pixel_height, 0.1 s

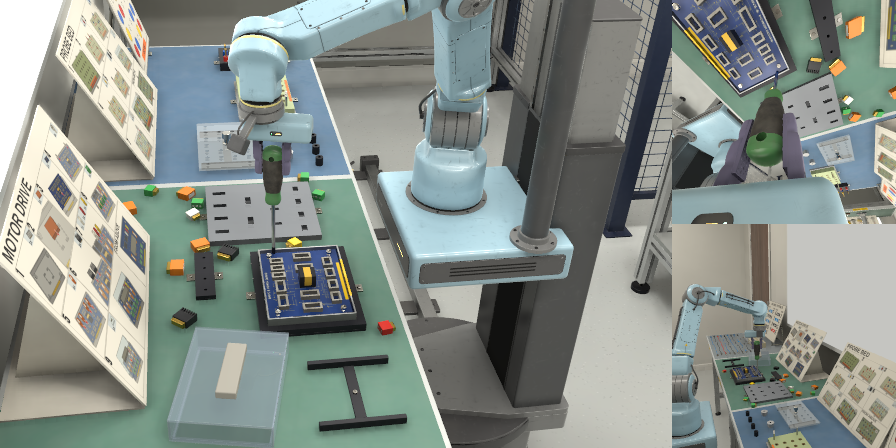R -92 659 1183, 1 100 3, -100 1 9, 31. Base. Camera 852, 2 54 84, 100 -4 0

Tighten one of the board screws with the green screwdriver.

R264165192501535500470 B500500500
